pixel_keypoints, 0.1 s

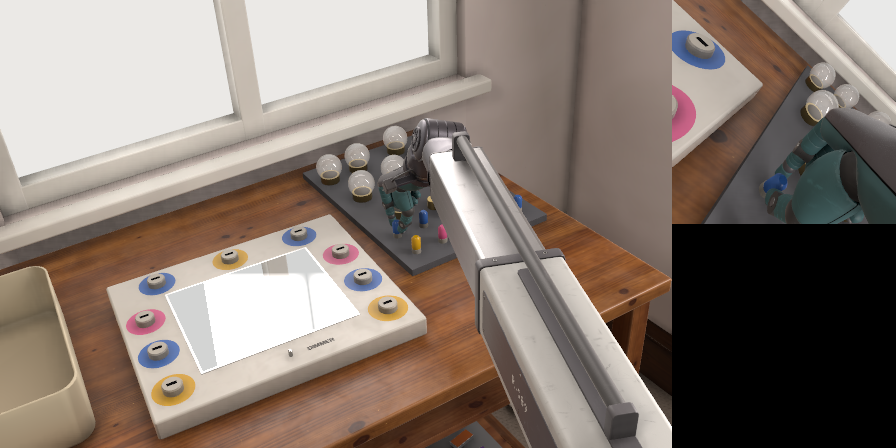R 110 0 1362, 9 84 54, -49 -43 76, 0, tips 15 37 122, 16 63 122, 7 33 78, -8 29 70, -16 30 61. Base. Camera 1566, -10 -84 -54

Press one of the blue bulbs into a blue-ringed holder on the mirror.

R556401495t502513495i502488497m500499496r500499496l500500498
